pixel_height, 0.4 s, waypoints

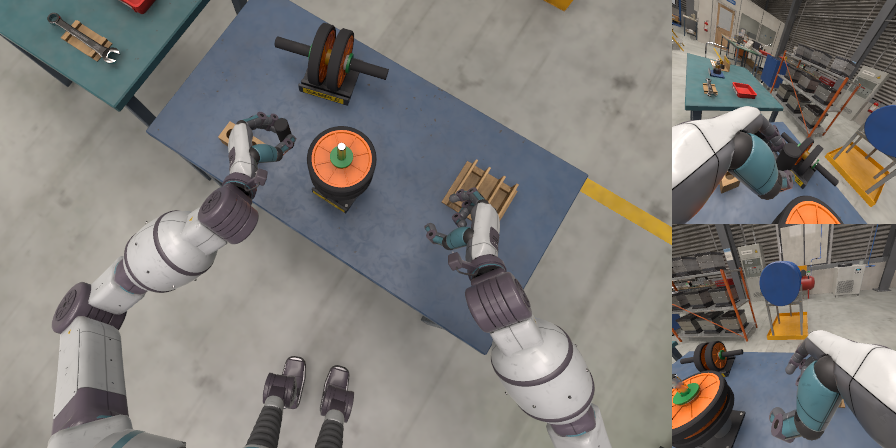R 220 847 181, -47 79 39, 64 0 77, 41, tips 22 16 146, 22 100 148, 8 55 93. L -128 833 359, 63 59 50, 62 0 -78, 22, tips 22 -38 152, 30 -80 154, 6 -81 154. Camera 1154, -1 98 18, 100 1 0

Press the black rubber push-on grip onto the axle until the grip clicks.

R442212307t500500500m500500500 L309134397499520500485t503474491i500517494m500510496
